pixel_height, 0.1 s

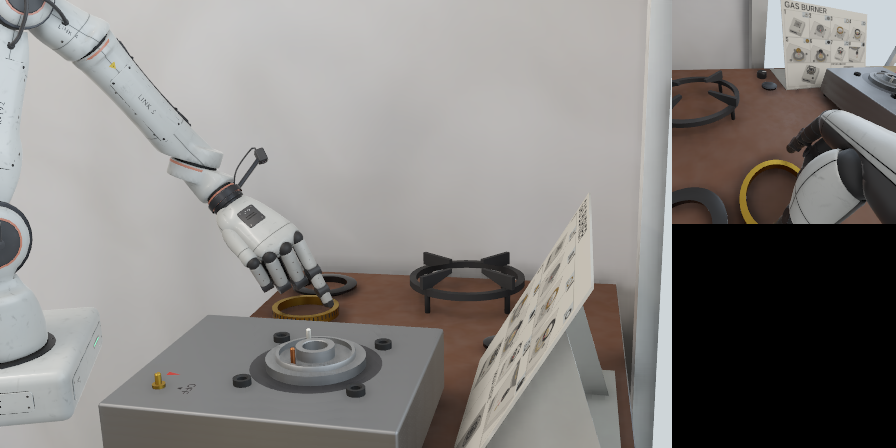R -81 462 1421, 34 91 25, 56 2 -83, 91, tips 21 -10 177, 21 143 178, 9 62 105, -14 57 94, -31 55 85. Base. Camera 514, -1 24 97, 100 4 0

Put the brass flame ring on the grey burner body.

R303296033500500500499t500500500i500499500m500500499l500500500
